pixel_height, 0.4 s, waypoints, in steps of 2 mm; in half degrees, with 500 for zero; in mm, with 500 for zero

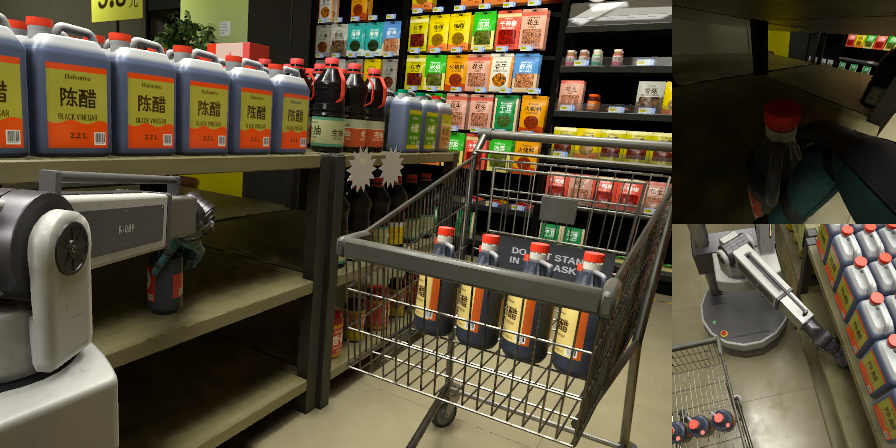R -398 375 1249, -53 84 6, 16 2 99, 93, tips 15 -10 121, 21 105 118, 4 105 122, -12 105 120, -28 100 99. Camera 966, 1 19 98, 100 -7 0

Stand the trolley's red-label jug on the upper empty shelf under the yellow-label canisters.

R176263298t500501501i500498501m500501500r500501500l500502499
